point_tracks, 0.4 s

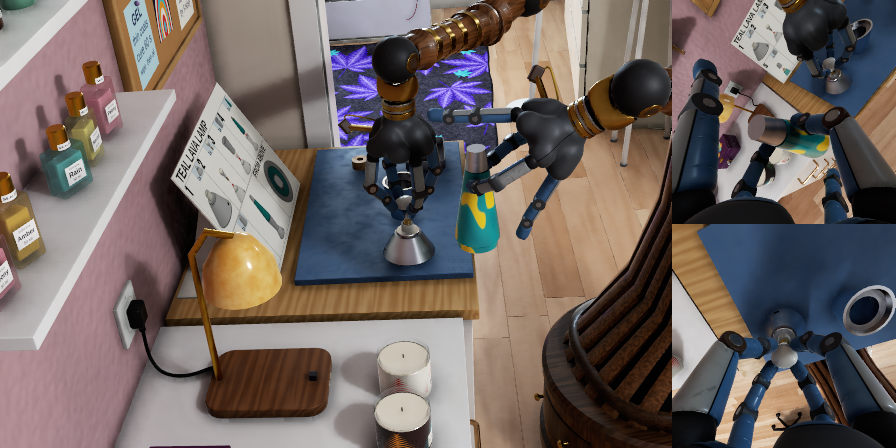R 131 -46 1689, 10 84 53, 93 -27 26, 34, tips 0 -26 178, 27 0 179, 0 27 179, -27 0 178. L 230 -79 1426, -72 40 57, 33 -53 79, 37, tips 0 26 178, 123 0 175, 0 -30 178, -123 0 175. Base. Camera 993, -10 -84 -53
0: (400.3, 142.4, 1.625)
1: (391.4, 202.7, 1.682)
2: (417.0, 195.1, 1.696)
3: (0.000, -0.026, 0.178)
4: (0.027, 0.000, 0.179)
5: (0.000, 0.027, 0.179)
6: (-0.027, 0.000, 0.178)
10: (542.8, 139.5, 1.358)
11: (482.4, 165.4, 1.449)
12: (475.3, 182.5, 1.404)
13: (0.000, 0.026, 0.178)
14: (0.123, 0.000, 0.175)
15: (0.000, -0.030, 0.178)
16: (-0.123, 0.000, 0.175)
base: (0.000, 0.000, 0.000)

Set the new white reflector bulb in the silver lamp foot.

0: (400.8, 145.0, 1.628)
1: (395.4, 204.0, 1.687)
2: (413.8, 198.6, 1.697)
3: (0.000, -0.017, 0.174)
4: (0.014, 0.002, 0.173)
5: (0.000, 0.012, 0.171)
6: (-0.013, 0.001, 0.172)
10: (543.3, 138.7, 1.358)
11: (481.9, 166.8, 1.442)
12: (476.7, 179.5, 1.409)
13: (-0.001, 0.003, 0.165)
14: (0.129, 0.000, 0.170)
15: (0.001, 0.004, 0.157)
16: (-0.129, 0.000, 0.170)
